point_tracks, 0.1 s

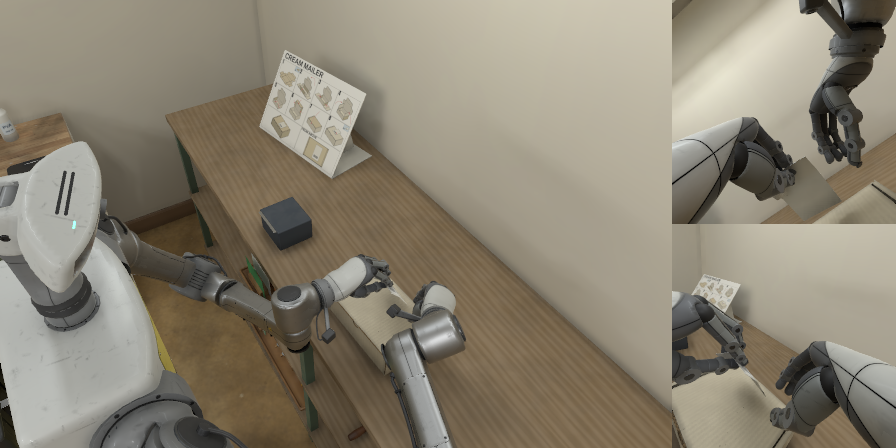R 179 190 1087, -23 40 89, 53 -71 46, 26, tips 15 30 134, 25 71 135, 6 72 135, -11 72 131. L 110 131 1108, 65 18 74, -55 78 29, 0, tips 18 -45 133, 26 -54 136, 6 -57 135, -11 -48 129. Base. Camera 1056, -1 -71 -70
0: (438.2, 293.9, 0.981)
1: (410.8, 316.7, 1.077)
2: (420.2, 300.3, 1.098)
3: (0.015, 0.030, 0.134)
4: (0.025, 0.071, 0.135)
5: (0.006, 0.072, 0.135)
6: (-0.011, 0.072, 0.131)
10: (350.2, 275.9, 1.019)
11: (380.8, 284.2, 1.111)
12: (385.9, 277.6, 1.105)
13: (0.018, -0.045, 0.133)
14: (0.026, -0.054, 0.136)
15: (0.006, -0.057, 0.135)
16: (-0.011, -0.048, 0.129)
base: (0.000, 0.000, 0.000)

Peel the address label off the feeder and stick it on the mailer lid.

0: (438.6, 294.2, 0.981)
1: (411.1, 316.9, 1.077)
2: (420.5, 300.5, 1.098)
3: (0.015, 0.029, 0.134)
4: (0.025, 0.072, 0.136)
10: (350.4, 275.6, 1.020)
11: (381.0, 284.1, 1.111)
12: (386.1, 277.4, 1.106)
13: (0.017, -0.075, 0.118)
14: (0.020, -0.035, 0.126)
15: (0.005, -0.046, 0.129)
